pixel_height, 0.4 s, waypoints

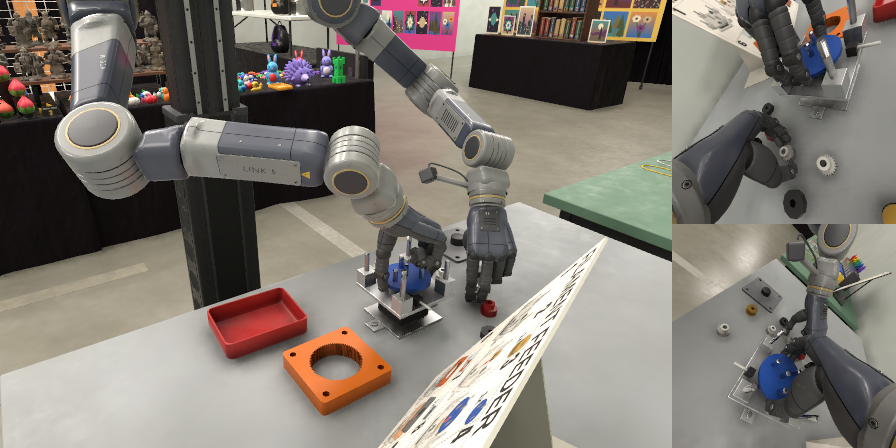R 108 394 634, 0 100 0, 84 0 55, 70, tips 15 5 124, 24 91 125, 6 88 125, -10 40 64, -21 39 58. L 235 457 694, 0 100 0, 12 0 99, 33, tips 15 -23 124, 24 -71 126, 7 -71 126, -10 -40 66, -21 -39 60. Base. Camera 472, 0 44 90, 100 0 0

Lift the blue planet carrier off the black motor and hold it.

R405271082500500500484t501518499i499490500m500490499r500500496l501500496 L472275036500500500501t500501500i500500500m500500500r500500499l500500500 B500500500
